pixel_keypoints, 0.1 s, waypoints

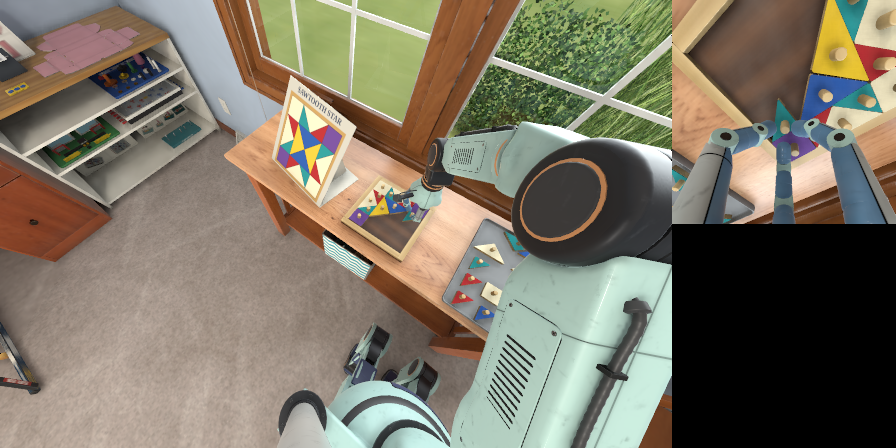R 254 -40 725, 1 45 89, 24 -87 43, 21, tips 0 -19 147, 16 9 147, -16 9 147. Base. Camera 689, 0 -44 -90

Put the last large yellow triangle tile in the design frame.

R614455444595493455597481450t500499500i500500500m499501500 B500500500
